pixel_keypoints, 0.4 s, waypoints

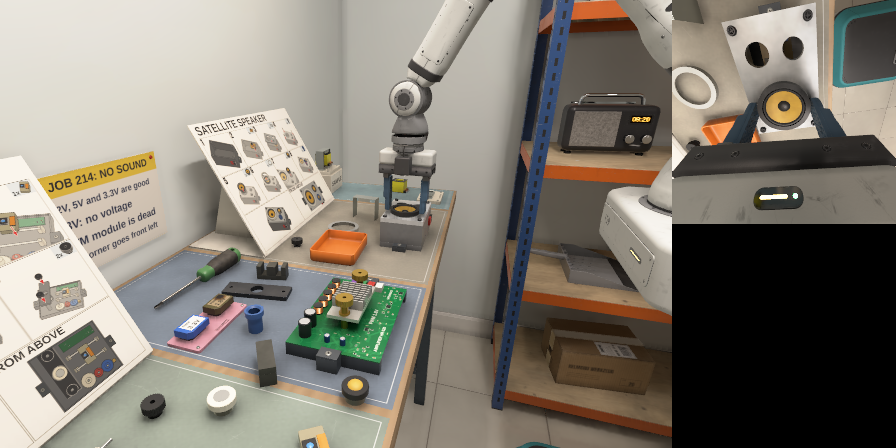R 151 -40 868, 1 94 35, 91 13 -39, 65. Base. Camera 357, -1 -93 -35

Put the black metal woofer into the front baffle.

R570393502552472499584478505 B500500500
